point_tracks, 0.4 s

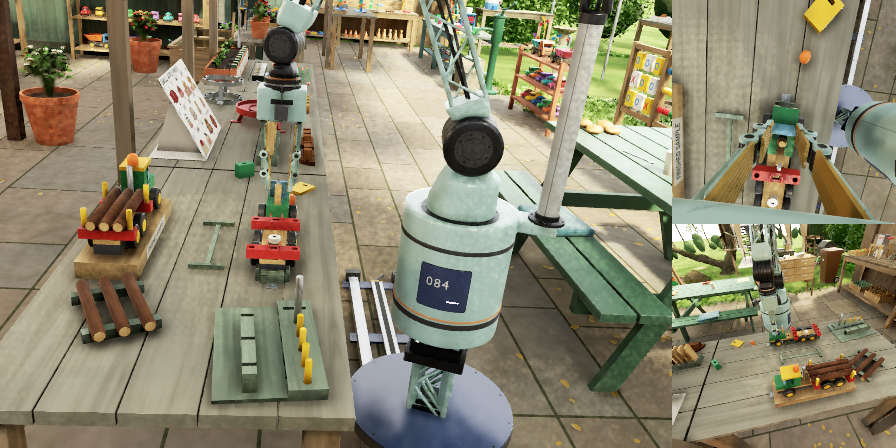R -145 -112 1584, -7 92 38, 100 5 7, 42. Base. Camera 667, 7 -91 -40
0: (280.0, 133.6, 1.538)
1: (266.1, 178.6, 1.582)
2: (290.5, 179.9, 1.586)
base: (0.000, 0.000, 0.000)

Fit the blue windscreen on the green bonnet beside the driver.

0: (279.9, 133.9, 1.538)
1: (263.4, 178.8, 1.582)
2: (293.0, 180.3, 1.587)
